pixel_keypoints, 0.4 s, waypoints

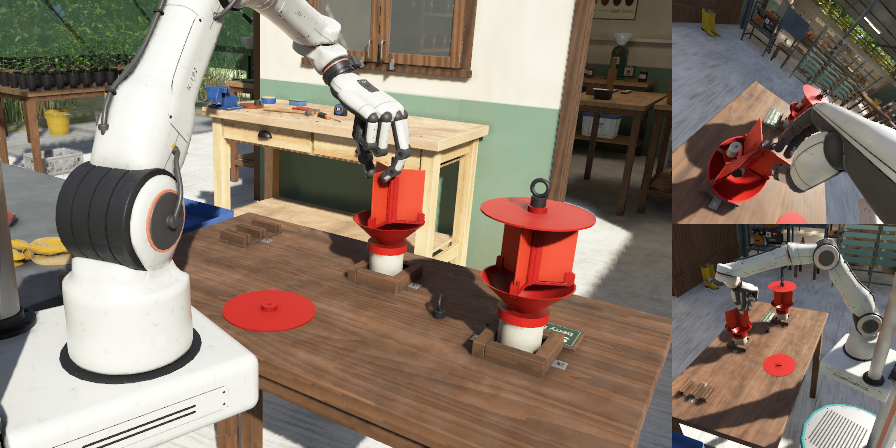R 87 -108 1258, 2 96 29, 81 15 -56, 21, tips 21 46 177, 33 88 178, 8 88 178, -15 59 84, -31 58 75. Base. Camera 1392, 4 -95 -31

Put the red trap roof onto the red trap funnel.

R543287488534378489554382486t500497500i500502500m501502500r500498510l502497509 B500500500
